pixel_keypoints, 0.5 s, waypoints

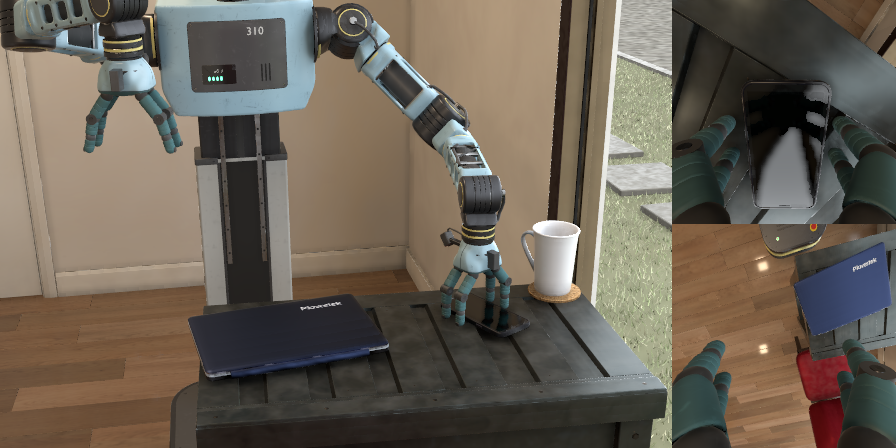R -322 -131 1435, 2 94 35, 99 2 -11, 112, tips 19 -66 131, 19 66 131, -19 66 131, -19 -66 131. L 258 153 1677, 2 94 35, 81 -22 54, 95, tips 19 56 131, 19 -56 131, -19 -56 131, -19 56 131. Camera 752, -2 -94 -35

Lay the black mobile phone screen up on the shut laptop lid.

R290264500 L640532500653613495622631506t500480500i500528500m500528500r500472500
